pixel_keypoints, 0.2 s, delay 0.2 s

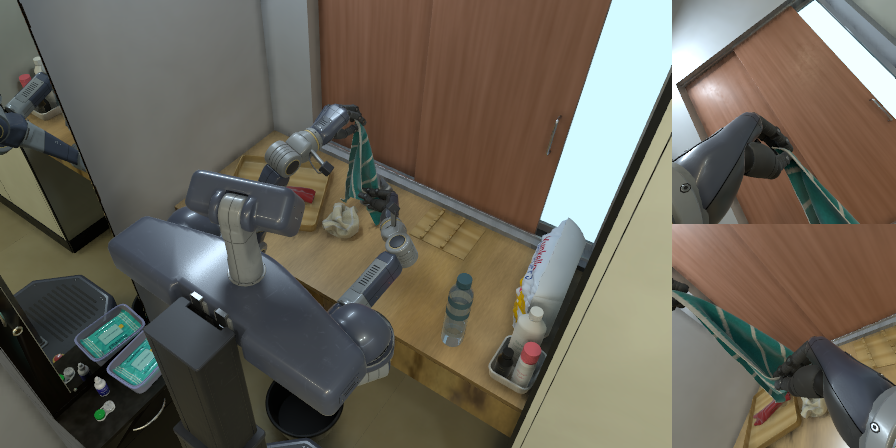R 78 -81 1631, -75 -34 57, 65 -56 52, 0, tips 14 40 126, 23 51 126, 4 52 128, -13 47 122, -28 49 109. L 57 -252 1528, 62 -4 78, -38 86 35, 0, tips 15 -47 121, 22 -57 126, 4 -55 124, -13 -50 122, -27 -53 109. Base. Camera 2235, -1 -70 -72

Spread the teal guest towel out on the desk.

R565480487527467492534458494t504532486i497483492m501487494r500500500l500500500 L490352501517367501521356502t502484492i498515494m501504498r500500500l500500500 B500500500
